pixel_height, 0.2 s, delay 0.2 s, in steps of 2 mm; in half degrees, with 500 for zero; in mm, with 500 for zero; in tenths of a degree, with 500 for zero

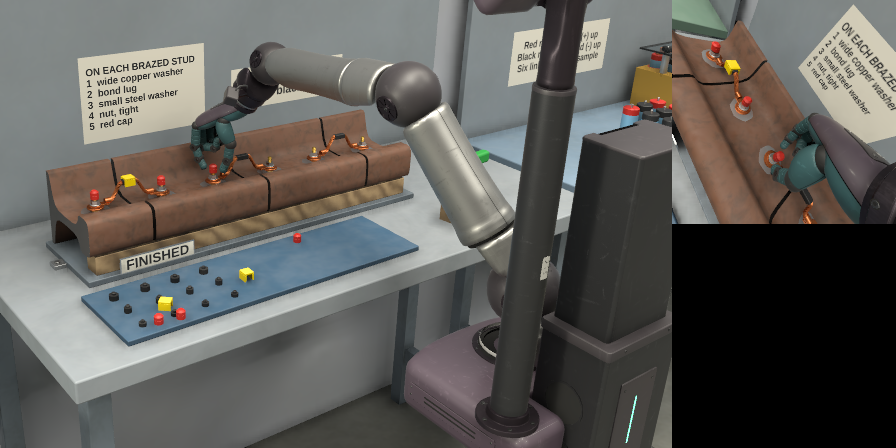R -208 611 1602, 0 100 0, -93 0 37, 15, tips 15 25 124, 15 68 125, 7 42 72, -10 41 64, -22 39 58. Base. Camera 1539, 2 41 91, 100 -4 0

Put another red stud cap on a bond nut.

R212159469500500500501t500500500i500500500m500501501r500499502l501500501 B500500500
